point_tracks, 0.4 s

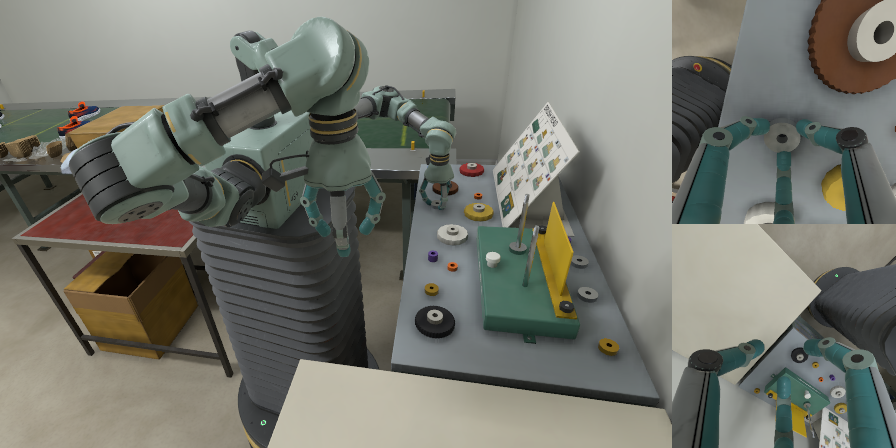R 12 13 591, 9 84 54, 5 -55 84, 52, tips 0 -34 146, 30 17 146, -29 17 146. L 346 -75 1384, 10 83 55, 77 -41 49, 36, tips 0 24 146, 23 -13 146, -23 -13 146. Base. Camera 736, -10 -84 -54
0: (335.8, 155.9, 0.526)
1: (342.6, 246.9, 0.561)
2: (344.3, 219.0, 0.621)
3: (0.000, -0.034, 0.146)
4: (0.030, 0.017, 0.146)
5: (-0.029, 0.017, 0.146)
10: (438.2, 169.2, 1.319)
11: (442.0, 198.0, 1.398)
12: (431.5, 204.3, 1.371)
13: (0.000, 0.024, 0.146)
14: (0.023, -0.013, 0.146)
15: (-0.023, -0.013, 0.146)
base: (0.000, 0.000, 0.000)

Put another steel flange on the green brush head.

0: (335.8, 155.7, 0.527)
1: (342.6, 246.7, 0.562)
2: (344.3, 218.8, 0.621)
3: (0.000, -0.033, 0.147)
4: (0.029, 0.016, 0.146)
10: (443.5, 159.0, 1.251)
11: (445.8, 190.6, 1.326)
12: (437.8, 195.4, 1.307)
13: (0.000, 0.019, 0.144)
14: (0.015, -0.009, 0.143)
15: (-0.016, -0.009, 0.143)
